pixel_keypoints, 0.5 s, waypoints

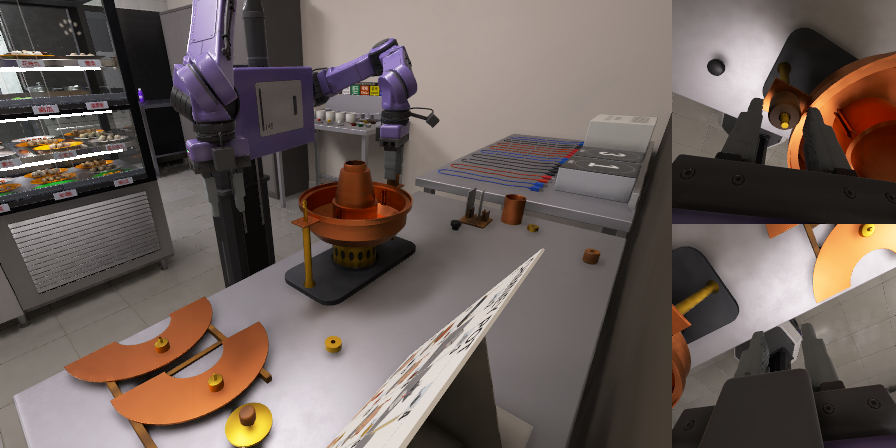R -202 -34 640, 2 91 41, -87 22 -45, 36. L 148 -135 894, 2 91 41, -43 38 -82, 42. Base. Camera 455, -2 -91 -41

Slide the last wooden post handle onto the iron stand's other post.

R381374500 L573323547564396552576389539 B500500500
